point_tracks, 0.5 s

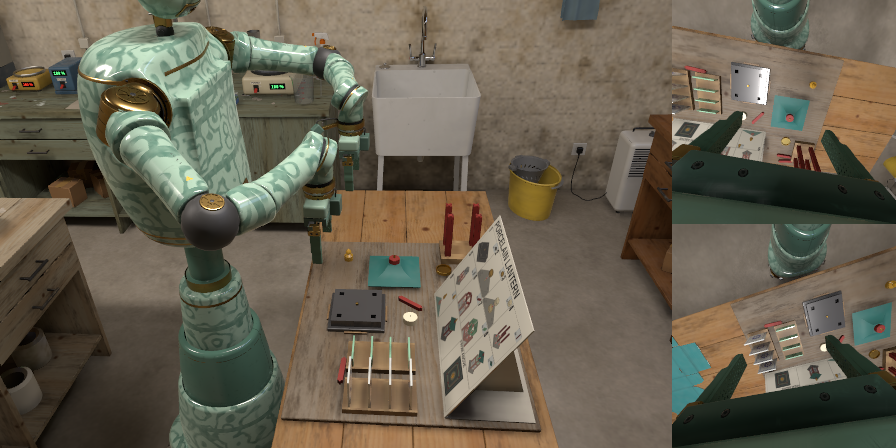R -30 39 1202, 5 85 53, 15 -53 83, 110. L 43 -126 1436, 5 85 53, 16 -53 83, 110. Base. Camera 1839, -4 -85 -53
0: (318.0, 192.5, 1.138)
1: (315.9, 258.5, 1.148)
2: (326.4, 224.9, 1.256)
10: (349.9, 131.2, 1.373)
11: (354.6, 163.4, 1.490)
12: (348.1, 186.4, 1.382)
base: (0.000, 0.000, 0.000)

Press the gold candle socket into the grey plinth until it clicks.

0: (319.3, 213.9, 1.165)
1: (317.3, 278.1, 1.175)
2: (327.4, 243.6, 1.283)
10: (350.7, 149.9, 1.399)
11: (355.2, 180.2, 1.517)
12: (348.8, 203.9, 1.409)
